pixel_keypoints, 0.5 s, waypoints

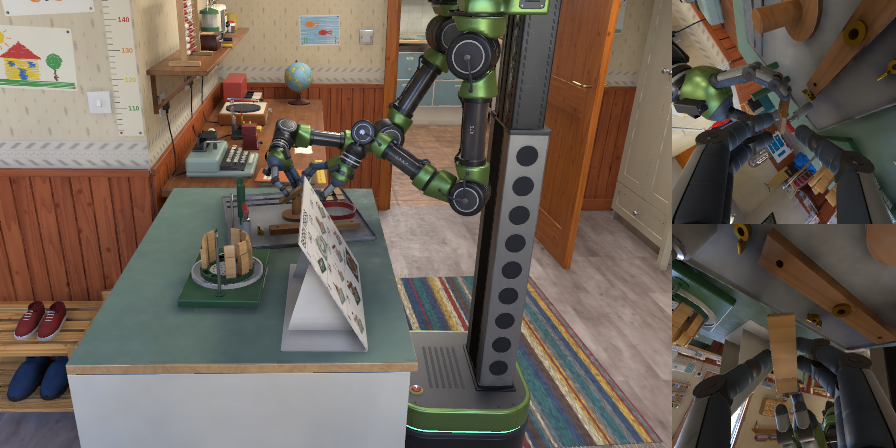R -140 -95 1873, 33 90 -29, 65 1 76, 20, tips 0 -18 144, 12 18 146, -12 18 146. L -84 -115 1830, -83 35 43, 26 93 -26, 23, tips 0 21 145, 12 -20 147, -12 -19 147. Base. Camera 790, 2 -92 -39

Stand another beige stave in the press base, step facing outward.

R442402500451452504456453497t500524489i500479491m500478491 L498423507467452509464441507t500491500i500509500m500511500
